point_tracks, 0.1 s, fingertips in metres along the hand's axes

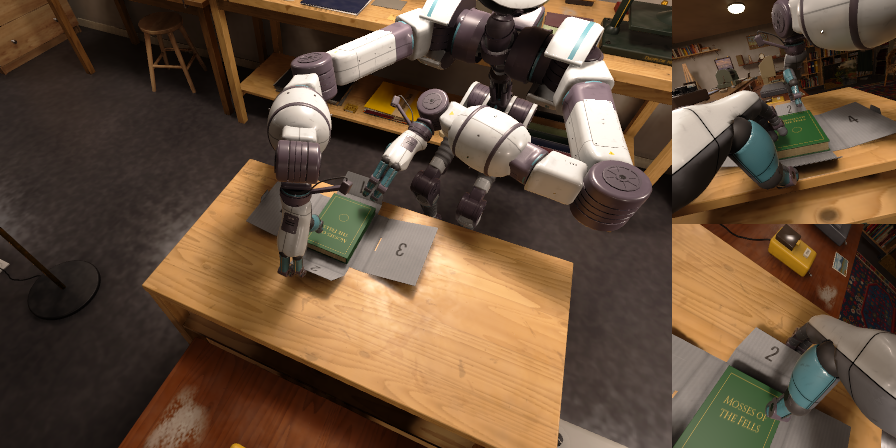R -66 59 936, 16 31 94, -41 88 -22, 90, tips 21 3 153, 30 114 154, 6 113 154. L 101 -103 1049, -48 68 55, 27 -48 83, 61, tips 21 -17 153, 30 -98 155, 6 -98 154. Base. Camera 1685, -1 -62 -78
0: (294.2, 233.4, 0.824)
1: (317.1, 227.4, 0.948)
2: (297.3, 268.9, 0.924)
3 thumb: (0.021, 0.003, 0.153)
4 index: (0.030, 0.114, 0.154)
5 middle: (0.006, 0.113, 0.154)
10: (398.3, 149.5, 0.983)
11: (375.5, 178.9, 1.083)
12: (369.6, 190.8, 1.016)
13 thumb: (0.021, -0.017, 0.153)
14 index: (0.030, -0.098, 0.155)
15 middle: (0.006, -0.098, 0.154)
base: (0.000, 0.000, 0.000)

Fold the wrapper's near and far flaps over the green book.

0: (294.7, 224.9, 0.816)
1: (318.2, 220.1, 0.940)
2: (298.9, 261.8, 0.916)
3 thumb: (0.022, 0.003, 0.153)
4 index: (0.031, 0.113, 0.154)
10: (396.8, 148.3, 0.959)
11: (373.6, 178.5, 1.058)
12: (367.5, 190.7, 0.991)
15 middle: (0.006, -0.099, 0.154)
